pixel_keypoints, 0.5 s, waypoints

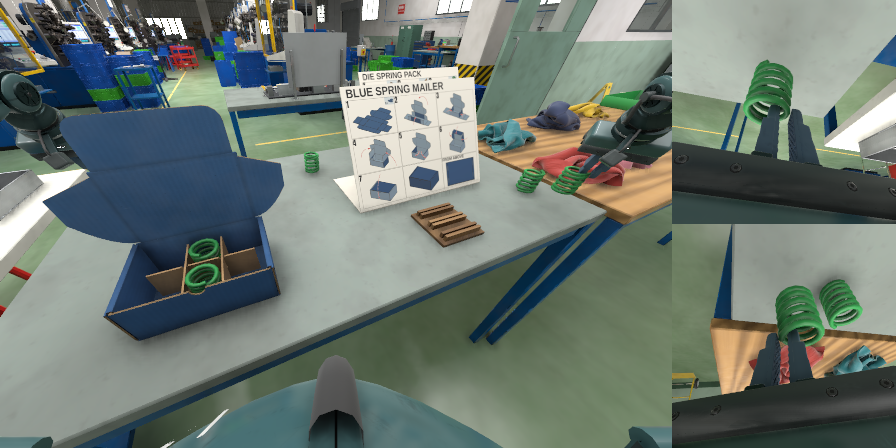R 606 -126 534, 30 40 87, -79 -41 46, 10. L -569 -133 542, -20 37 91, -93 23 -30, 12. Base. Head 0 40. Camera 360, 0 -76 -65

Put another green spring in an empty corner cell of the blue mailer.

R795363498756421503746418494 L219362498260417502271415495 B432482565
